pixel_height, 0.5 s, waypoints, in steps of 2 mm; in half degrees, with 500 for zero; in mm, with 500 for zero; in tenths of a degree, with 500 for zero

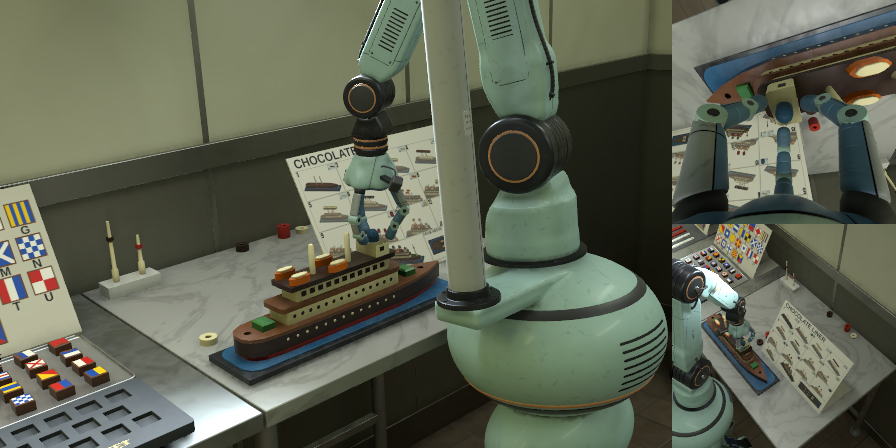R 39 448 1367, -2 100 5, -100 -3 9, 44, tips 0 -30 147, 26 15 146, -26 15 146. Base. Camera 1430, -2 30 95, 100 6 0

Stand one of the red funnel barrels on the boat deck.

R372226496500500500503t500500500i502501500m498501500 B500500500
